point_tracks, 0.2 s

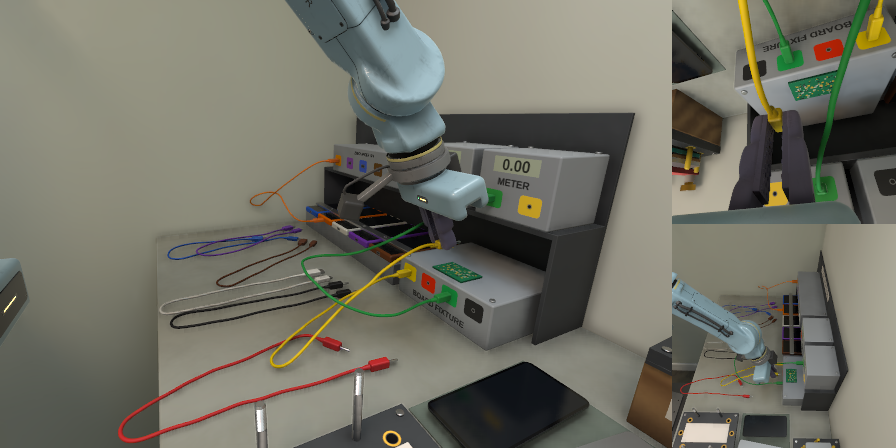R 130 14 439, 37 83 41, -38 -27 89, 9. Base. Camera 275, 2 -96 -28
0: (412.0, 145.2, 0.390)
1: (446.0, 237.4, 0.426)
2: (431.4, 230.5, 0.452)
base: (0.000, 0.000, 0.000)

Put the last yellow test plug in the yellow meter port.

0: (450.5, 116.6, 0.374)
1: (478.0, 213.2, 0.418)
2: (465.5, 209.1, 0.435)
